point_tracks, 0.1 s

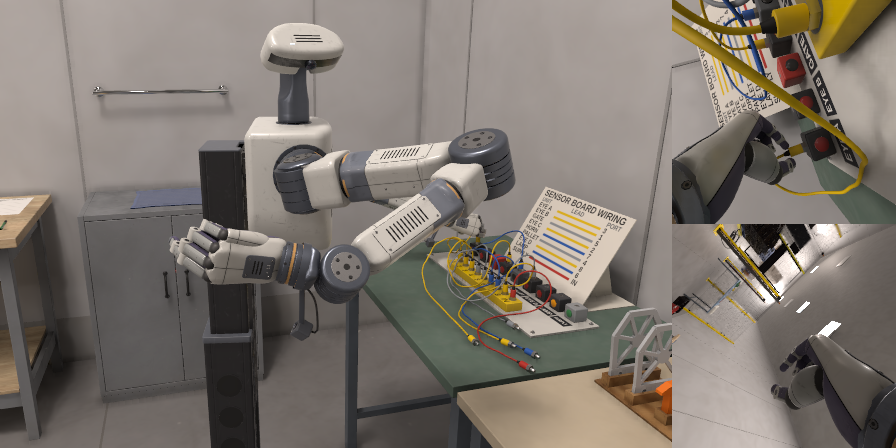R -209 24 816, -80 -40 45, -55 16 -82, 12, tips 15 28 125, 15 66 125, 6 44 74, -10 40 66, -22 39 59. L 504 38 2056, 55 23 80, -79 -18 59, 7, tips 15 -31 124, 15 -62 125, 7 -44 72, -9 -40 62, -21 -39 56. Base. Camera 710, 0 -96 -29
0: (248.9, 277.4, 0.761)
1: (195.4, 237.6, 0.829)
2: (178.2, 241.9, 0.802)
3: (0.015, 0.028, 0.125)
4: (0.015, 0.066, 0.125)
5: (0.006, 0.044, 0.074)
6: (-0.010, 0.040, 0.066)
7: (-0.022, 0.039, 0.059)
10: (464.1, 225.9, 1.960)
11: (473.0, 232.9, 2.064)
12: (479.9, 234.4, 2.048)
13: (0.015, -0.031, 0.124)
14: (0.015, -0.062, 0.125)
15: (0.007, -0.044, 0.072)
16: (-0.009, -0.040, 0.062)
17: (-0.021, -0.039, 0.056)
base: (0.000, 0.000, 0.000)

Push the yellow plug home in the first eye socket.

0: (248.6, 277.4, 0.761)
1: (195.2, 237.7, 0.829)
2: (177.8, 242.0, 0.802)
7: (-0.021, 0.039, 0.059)
10: (462.7, 224.9, 1.950)
11: (470.9, 231.9, 2.056)
12: (479.6, 233.7, 2.036)
13: (0.015, -0.028, 0.125)
14: (0.014, -0.067, 0.125)
15: (0.006, -0.044, 0.074)
16: (-0.009, -0.040, 0.064)
17: (-0.021, -0.039, 0.060)
